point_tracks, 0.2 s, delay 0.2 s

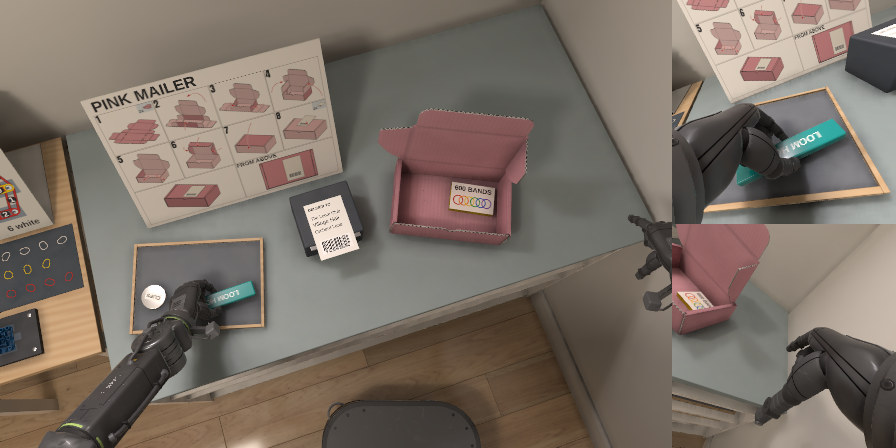R 518 38 948, -2 13 99, -7 -99 13, 61, tips 13 -11 103, 13 89 104, 5 37 62, -9 33 56, -18 33 50. L -235 148 1066, 40 18 90, 34 88 -33, 14, tips 13 -21 104, 13 -58 105, 5 -37 55, -8 -33 50, -18 -33 45. Base. Camera 1888, 0 -30 -95
0: (680.1, 237.8, 0.829)
1: (639.0, 268.5, 0.943)
2: (632.4, 222.0, 0.953)
3: (0.013, -0.011, 0.103)
4: (0.013, 0.089, 0.104)
5: (0.005, 0.037, 0.062)
6: (-0.009, 0.033, 0.056)
7: (-0.018, 0.033, 0.050)
10: (172.8, 295.2, 0.958)
11: (216.1, 307.5, 1.060)
12: (211.4, 291.1, 1.071)
13: (0.013, -0.021, 0.104)
14: (0.013, -0.058, 0.105)
15: (0.005, -0.037, 0.055)
16: (-0.008, -0.033, 0.050)
17: (-0.018, -0.033, 0.045)
base: (0.000, 0.000, 0.000)

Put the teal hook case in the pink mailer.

0: (680.2, 237.9, 0.829)
1: (639.1, 268.7, 0.942)
2: (632.6, 222.1, 0.953)
3: (0.012, -0.010, 0.103)
5: (0.005, 0.037, 0.063)
6: (-0.008, 0.034, 0.056)
7: (-0.018, 0.032, 0.050)
10: (166.2, 291.5, 0.919)
11: (210.9, 301.0, 1.024)
12: (208.0, 291.1, 1.031)
13: (0.014, -0.034, 0.101)
14: (0.015, -0.044, 0.101)
15: (0.005, -0.038, 0.053)
16: (-0.008, -0.034, 0.048)
17: (-0.018, -0.034, 0.044)
